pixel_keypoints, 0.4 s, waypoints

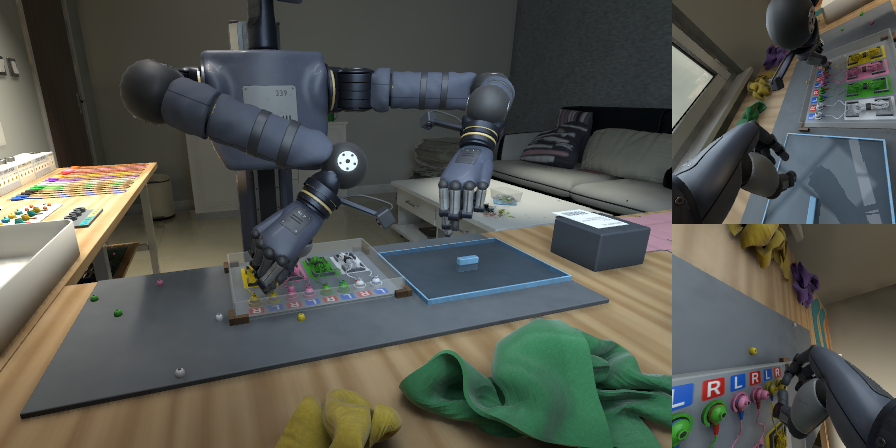R -102 99 640, -40 78 48, -46 28 -84, 0, tips 18 35 106, 19 55 108, 7 45 64, -10 43 57, -22 42 52. L 200 3 704, 1 95 31, 54 -26 80, 7, tips 15 -31 125, 16 -63 126, 6 -43 74, -10 -40 66, -21 -39 59. Base. Camera 324, -2 -95 -30

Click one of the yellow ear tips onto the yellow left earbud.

R461509503437594499431601506t501505498i501495497m500500500r500500500l501500499 L620397500t499501500i500501500m500500499r500500500l501500499 B500500500
